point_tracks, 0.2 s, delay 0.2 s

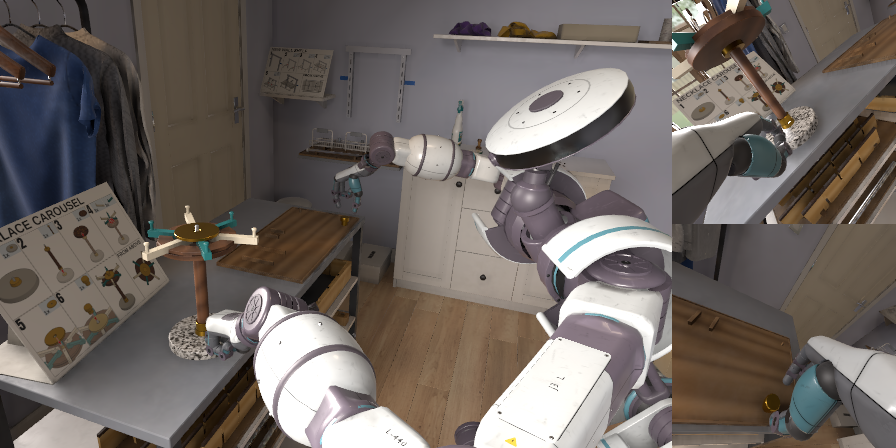R 36 -63 1692, -5 93 37, -75 -28 60, 30, tips 21 23 153, 22 93 154, 9 54 93. L -217 281 972, -21 85 48, 76 45 -47, 0, tips 45 -96 117, 40 -136 150, 8 -50 80. Base. Camera 1469, 4 -93 -37
0: (347.3, 171.3, 1.648)
1: (350.9, 206.6, 1.677)
2: (339.9, 202.9, 1.707)
3: (0.021, 0.023, 0.153)
4: (0.022, 0.093, 0.154)
5: (0.009, 0.054, 0.093)
10: (232.2, 318.4, 0.914)
11: (229.2, 366.9, 0.967)
12: (222.7, 361.0, 0.977)
13: (0.045, -0.096, 0.117)
14: (0.040, -0.136, 0.150)
15: (0.008, -0.050, 0.080)
base: (0.000, 0.000, 0.000)

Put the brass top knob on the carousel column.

0: (346.2, 178.0, 1.656)
1: (348.7, 212.6, 1.688)
2: (339.8, 209.5, 1.712)
3: (0.021, 0.031, 0.152)
4: (0.022, 0.086, 0.153)
5: (0.009, 0.054, 0.090)
10: (232.1, 318.3, 0.914)
11: (229.2, 366.8, 0.967)
12: (222.7, 360.9, 0.977)
13: (0.045, -0.095, 0.118)
